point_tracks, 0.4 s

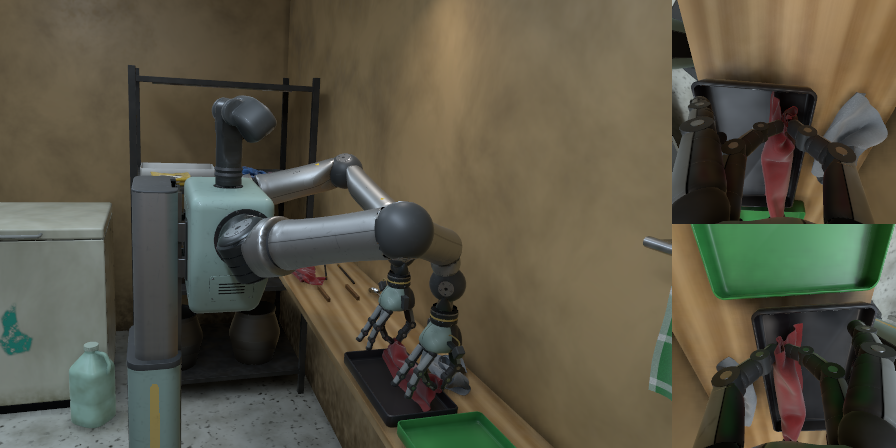R 222 353 1263, -6 97 23, -95 1 -31, 1, tips 0 -13 144, 23 78 145, 0 5 145, -23 89 140. L 151 298 1481, -5 97 22, 95 -2 31, 1, tips 0 12 144, 23 -87 141, 0 -7 144, -23 -77 145. Base. Camera 691, 6 -97 -23
0: (441.0, 332.3, 1.235)
1: (439.5, 382.1, 1.266)
2: (431.1, 383.0, 1.260)
3: (0.000, -0.013, 0.144)
4: (0.023, 0.078, 0.145)
5: (0.000, 0.005, 0.145)
6: (-0.023, 0.089, 0.140)
10: (396.7, 294.0, 1.455)
11: (396.9, 337.4, 1.484)
12: (389.4, 338.1, 1.478)
13: (0.000, 0.012, 0.144)
14: (0.023, -0.087, 0.141)
15: (0.000, -0.007, 0.144)
16: (-0.023, -0.077, 0.145)
base: (0.000, 0.000, 0.000)

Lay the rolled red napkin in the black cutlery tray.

0: (437.0, 339.5, 1.233)
1: (435.4, 389.3, 1.263)
2: (427.3, 390.3, 1.257)
3: (0.000, -0.005, 0.141)
5: (0.000, -0.005, 0.140)
6: (-0.023, 0.090, 0.140)
10: (393.2, 300.2, 1.452)
11: (393.3, 343.6, 1.481)
12: (386.2, 344.3, 1.475)
13: (0.000, 0.005, 0.141)
14: (0.023, -0.089, 0.140)
15: (0.000, 0.003, 0.140)
16: (-0.023, -0.078, 0.145)
